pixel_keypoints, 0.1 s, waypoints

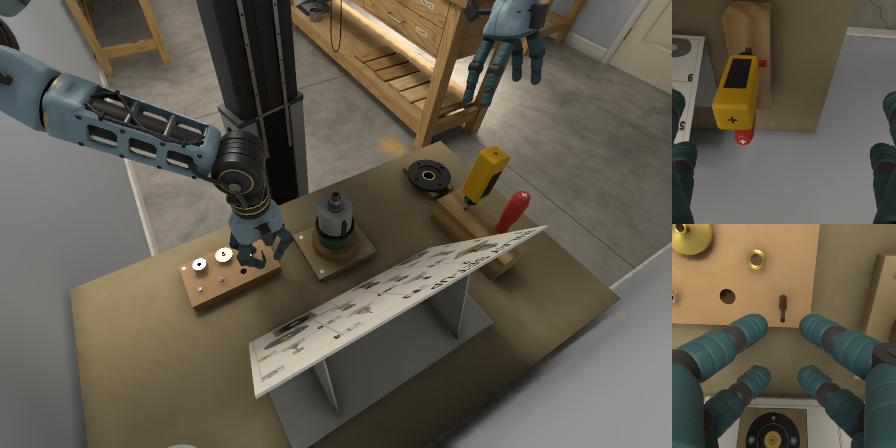R -135 52 628, -2 60 80, 84 -42 34, 18, tips 19 -17 132, 19 17 131, -19 17 131, -19 -17 131. L 295 -244 591, 15 78 61, 83 -43 35, 112, tips 19 66 131, 19 -66 131, -19 -66 131, -19 66 131. Base. Camera 1442, 2 -60 -80

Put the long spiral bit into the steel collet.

R417482505421547506436536503t500500500i500500500m500500500r500501499 L677174501688278501639310499i500500500 B500500500
